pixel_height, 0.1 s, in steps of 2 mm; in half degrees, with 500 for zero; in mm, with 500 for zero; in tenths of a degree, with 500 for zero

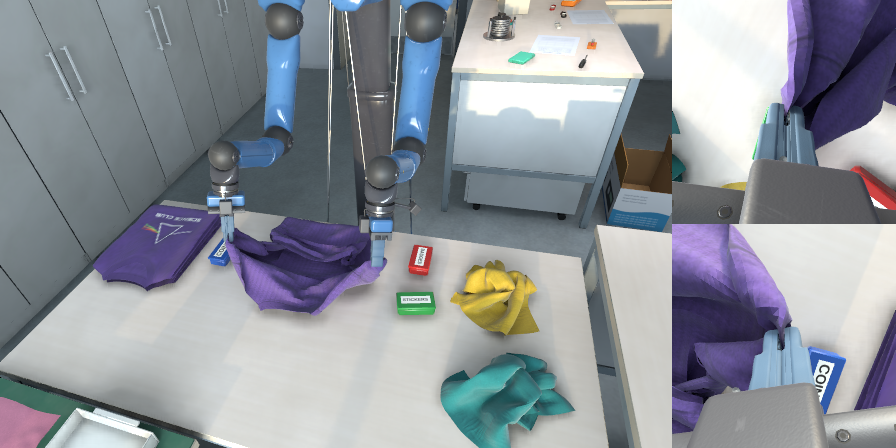R -357 757 914, -11 94 -31, -97 -17 -17, 3. L 39 757 783, -10 94 -31, -8 30 95, 2. Base. Camera 1713, -5 63 78, 100 8 0

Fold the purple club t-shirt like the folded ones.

R226233480501485505498 L376258480498505498498 B500500500
